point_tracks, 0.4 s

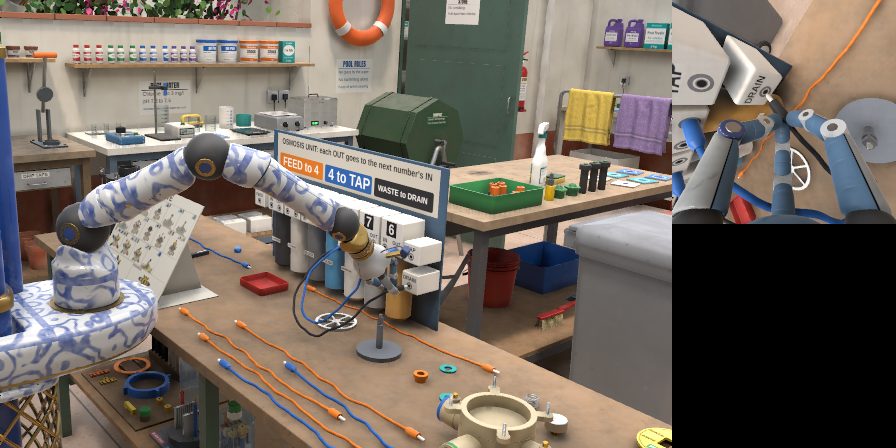R 131 150 1762, 46 60 66, -54 78 -32, 4, tips 0 -11 145, 13 5 147, -5 1 147. Base. Camera 741, 4 -96 -26
0: (367.9, 257.1, 1.684)
1: (392.0, 281.3, 1.766)
2: (386.9, 289.2, 1.759)
3: (0.000, -0.011, 0.145)
4: (0.013, 0.005, 0.147)
5: (-0.005, 0.001, 0.147)
base: (0.000, 0.000, 0.000)

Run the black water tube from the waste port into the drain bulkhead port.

0: (371.7, 255.8, 1.691)
1: (395.2, 280.6, 1.773)
2: (391.0, 287.2, 1.766)
3: (0.000, -0.009, 0.144)
4: (0.004, 0.003, 0.143)
5: (0.004, -0.002, 0.142)
